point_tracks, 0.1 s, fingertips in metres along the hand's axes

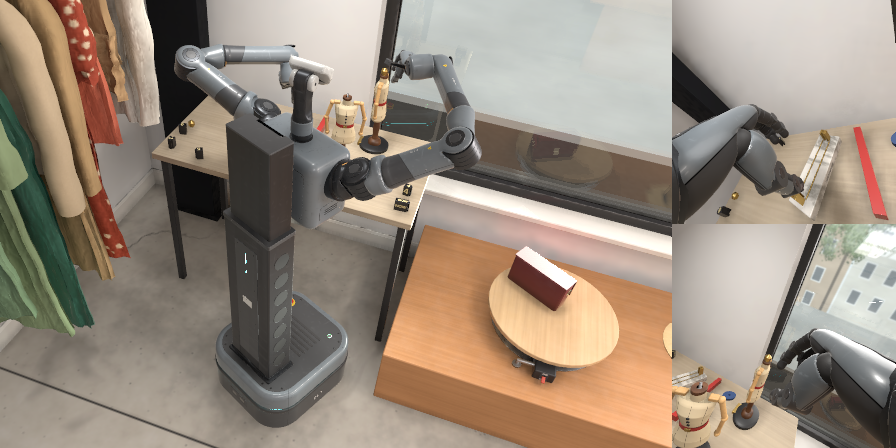R 200 -503 1966, -31 33 89, 25 -88 41, 18, tips 16 23 123, 26 70 125, 6 44 75, -13 40 67. L -169 -504 2241, -5 52 85, 21 84 -50, 63, tips 17 -7 124, 27 -86 125, 6 -86 125, -13 -40 67. Base. Camera 1428, 8 -73 -68
0: (409.9, 51.7, 1.859)
1: (393.5, 77.2, 1.959)
2: (395.9, 68.5, 1.974)
3 thumb: (0.016, 0.023, 0.123)
4 index: (0.026, 0.070, 0.125)
5 middle: (0.006, 0.044, 0.075)
6 ring: (-0.013, 0.040, 0.067)
10: (290.2, 67.6, 2.138)
11: (292.7, 99.0, 2.220)
12: (288.9, 83.2, 2.261)
13 thumb: (0.017, -0.007, 0.124)
14 index: (0.027, -0.086, 0.125)
15 middle: (0.006, -0.086, 0.125)
16 ring: (-0.013, -0.040, 0.067)
base: (0.000, 0.000, 0.000)

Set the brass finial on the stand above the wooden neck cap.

0: (409.8, 51.7, 1.860)
1: (393.5, 77.2, 1.959)
2: (395.8, 68.5, 1.975)
3 thumb: (0.017, 0.023, 0.123)
4 index: (0.025, 0.069, 0.125)
10: (279.5, 73.2, 2.167)
11: (282.7, 103.6, 2.251)
12: (277.9, 87.9, 2.290)
13 thumb: (0.017, -0.008, 0.124)
14 index: (0.027, -0.085, 0.125)
15 middle: (0.006, -0.087, 0.125)
